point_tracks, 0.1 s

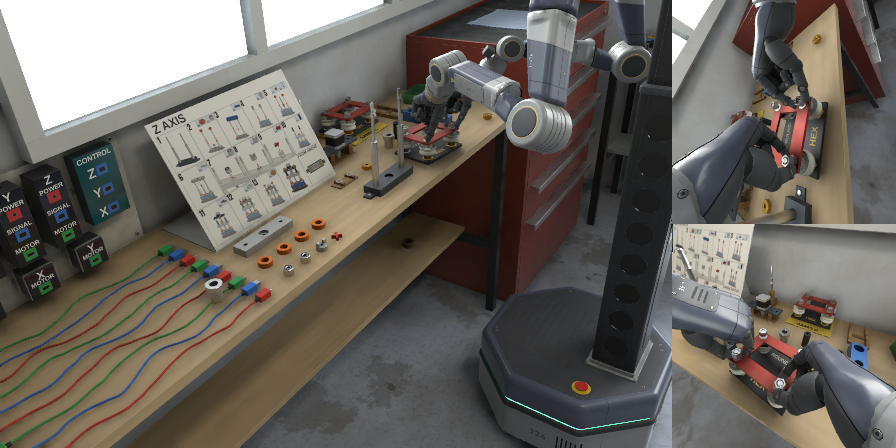R 311 -274 1609, -18 98 5, -88 -18 45, 4, tips 15 33 124, 16 59 126, 6 44 69, -9 40 61, -21 40 55. L 237 -230 1547, -16 84 51, -3 51 -86, 4, tips 16 -32 124, 16 -59 126, 6 -44 68, -10 -40 60, -21 -39 55. Base. Camera 698, -8 -85 -51
0: (459.4, 76.4, 1.603)
1: (455.3, 121.4, 1.604)
2: (446.7, 120.5, 1.615)
3: (0.015, 0.033, 0.124)
4: (0.016, 0.059, 0.126)
5: (0.006, 0.044, 0.069)
6: (-0.009, 0.040, 0.061)
7: (-0.021, 0.040, 0.055)
10: (438.4, 89.3, 1.486)
11: (427.3, 135.7, 1.537)
12: (426.3, 132.1, 1.558)
13: (0.016, -0.032, 0.124)
14: (0.016, -0.059, 0.126)
15: (0.006, -0.044, 0.068)
16: (-0.010, -0.040, 0.060)
17: (-0.021, -0.039, 0.055)
base: (0.000, 0.000, 0.000)

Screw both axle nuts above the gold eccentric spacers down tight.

0: (465.8, 77.5, 1.594)
1: (454.4, 122.0, 1.602)
2: (448.2, 120.5, 1.615)
3: (0.017, 0.045, 0.121)
4: (0.018, 0.048, 0.122)
5: (0.006, 0.044, 0.067)
6: (-0.010, 0.040, 0.059)
7: (-0.021, 0.040, 0.053)
10: (438.6, 90.5, 1.480)
11: (426.4, 135.6, 1.539)
12: (427.5, 132.6, 1.555)
13: (0.016, -0.044, 0.121)
14: (0.018, -0.047, 0.121)
15: (0.006, -0.044, 0.066)
16: (-0.010, -0.040, 0.058)
17: (-0.021, -0.039, 0.053)
